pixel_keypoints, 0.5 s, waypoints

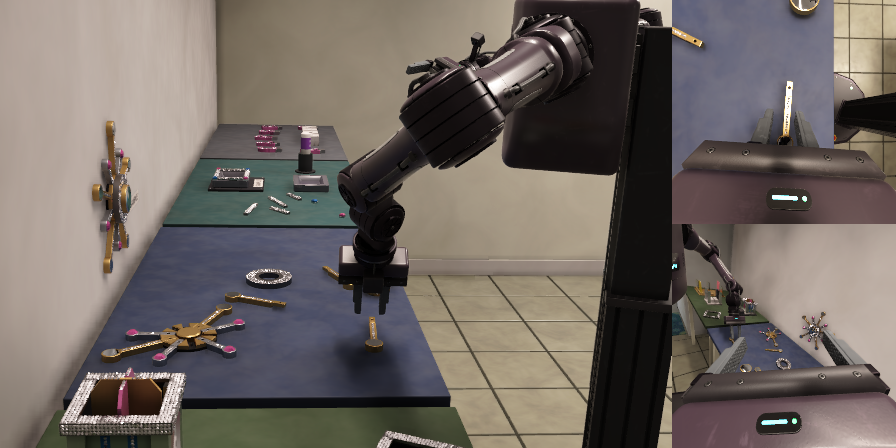R 211 -313 1678, -66 25 -71, -70 -55 45, 110. L 58 139 1300, -2 74 67, 100 3 0, 30. Base. Camera 539, 3 -96 -27

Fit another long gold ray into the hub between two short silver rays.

R622278500616308500571267500 L541561502552635502520633502 B500500500
